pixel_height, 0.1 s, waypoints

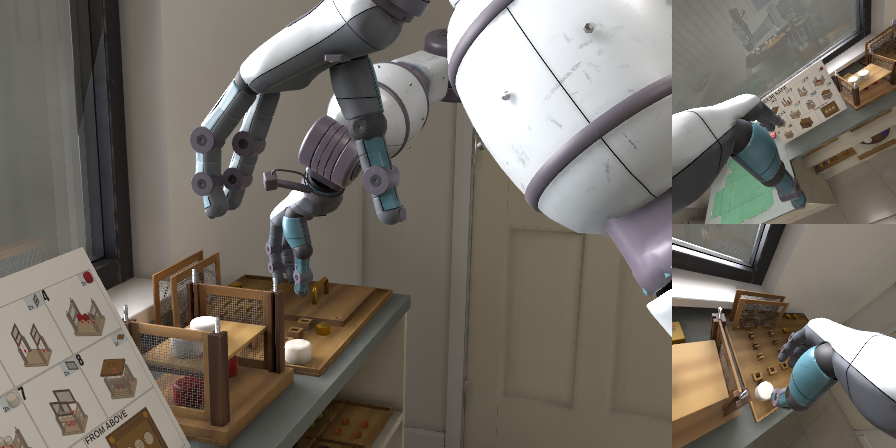R -69 391 1294, -1 100 0, -39 -1 92, 52, tips 21 22 153, 34 95 155, 9 94 154. L -25 132 665, 0 100 -1, 94 0 -33, 119, tips 21 14 152, 30 -130 154, 6 -130 154. Base. Camera 543, 0 23 97, 100 0 0

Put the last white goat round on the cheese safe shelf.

R296315085500520499500t500500500i500500500 L303197410 B500500500
